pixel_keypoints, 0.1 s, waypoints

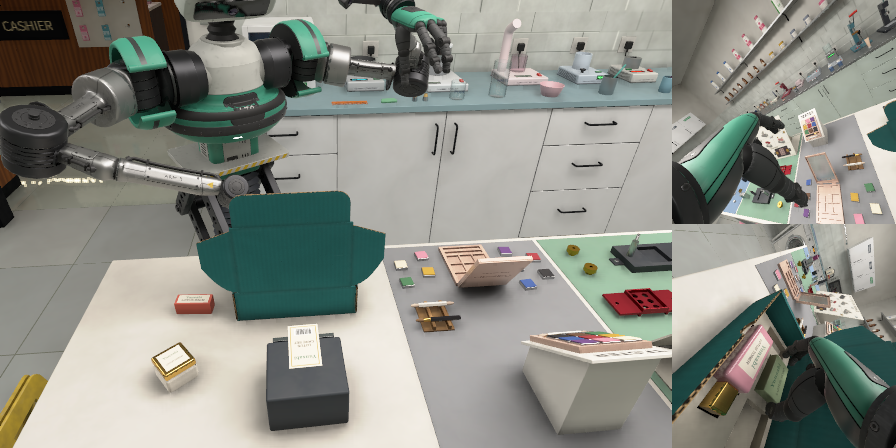R -70 117 886, 11 99 12, 99 -12 8, 73, tips 15 4 124, 21 95 126, 3 88 125, -10 40 66, -22 39 60. L 162 -283 842, 19 97 17, -41 -8 91, 96, tips 15 12 123, 23 -106 124, 6 -106 125, -10 -40 66, -21 -39 60. Base. Camera 1485, 0 -84 -54

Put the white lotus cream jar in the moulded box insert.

R455478482437574482487564483t500500500i500500500m500500500 L574175500
